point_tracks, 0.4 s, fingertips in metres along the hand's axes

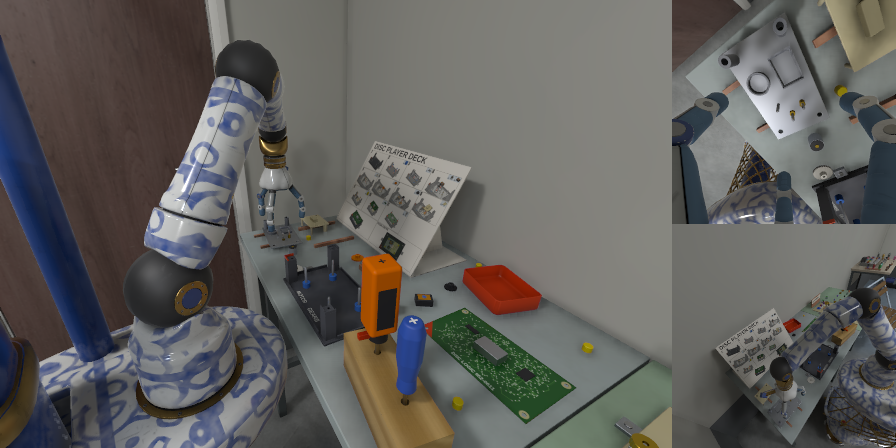R -166 -20 929, -1 91 40, 80 25 -54, 122, tips 0 -69 147, 60 34 147, -60 35 147. Base. Camera 437, 0 -92 -40
0: (274.9, 175.6, 0.880)
1: (261.0, 210.4, 0.967)
2: (295.6, 222.0, 0.890)
3 thumb: (0.000, -0.069, 0.147)
4 index: (0.060, 0.034, 0.147)
5 middle: (-0.060, 0.035, 0.147)
base: (0.000, 0.000, 0.000)

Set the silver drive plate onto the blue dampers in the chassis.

0: (274.6, 176.6, 0.898)
1: (265.0, 209.4, 0.995)
2: (291.7, 223.3, 0.899)
3 thumb: (0.000, -0.068, 0.147)
5 middle: (-0.060, 0.034, 0.147)
